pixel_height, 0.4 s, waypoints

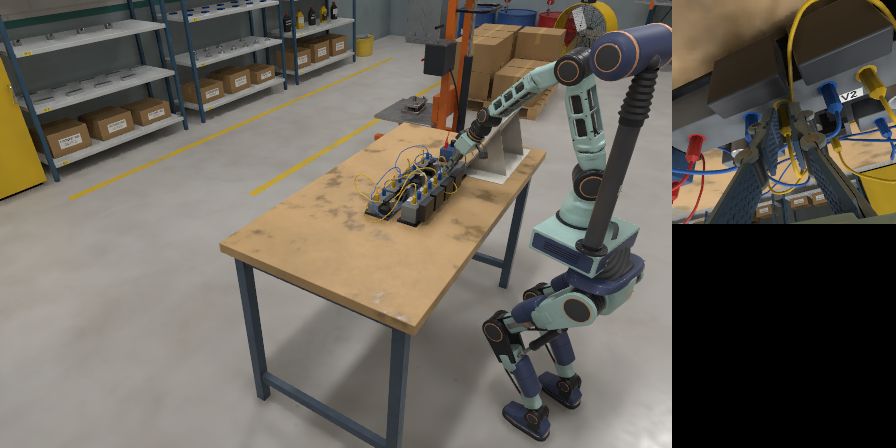R 431 838 1747, -35 87 35, -70 1 -72, 13. Base. Camera 944, -1 53 85, 100 2 0

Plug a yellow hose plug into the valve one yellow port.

R447170093500500500487 B500500500
